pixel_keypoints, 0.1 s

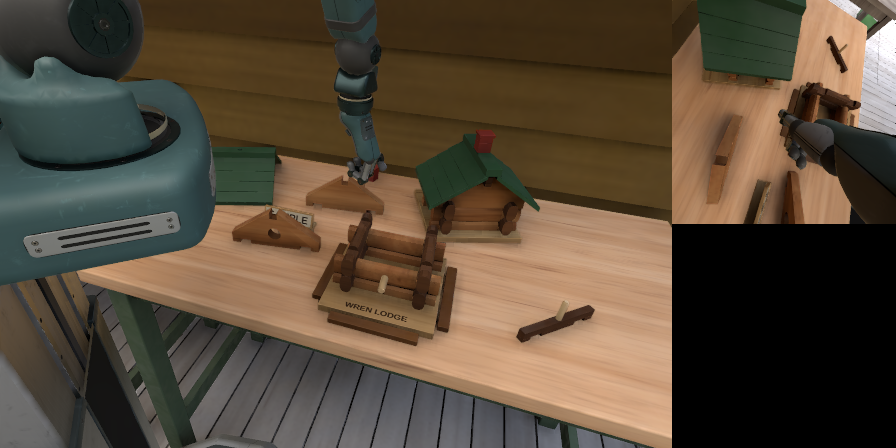R 17 -120 862, -46 42 78, 58 81 -9, 0, tips 64 96 79, 22 57 85, 5 58 90. Base. Camera 1375, 2 -82 -57

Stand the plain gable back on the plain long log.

R531356534495403520502414522t501500500i500500500m500501499
